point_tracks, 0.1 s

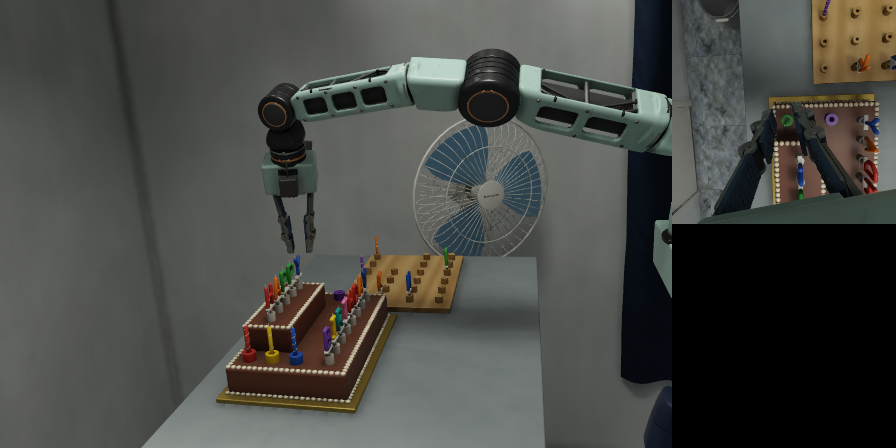R -72 33 1276, 8 84 54, 100 -5 -7, 24. Base. Camera 539, -8 -96 -27
0: (291.5, 186.6, 1.212)
1: (287.3, 240.5, 1.278)
2: (309.6, 239.4, 1.275)
base: (0.000, 0.000, 0.000)

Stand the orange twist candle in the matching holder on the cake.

0: (300.4, 175.0, 1.241)
1: (295.8, 228.8, 1.306)
2: (317.3, 229.5, 1.297)
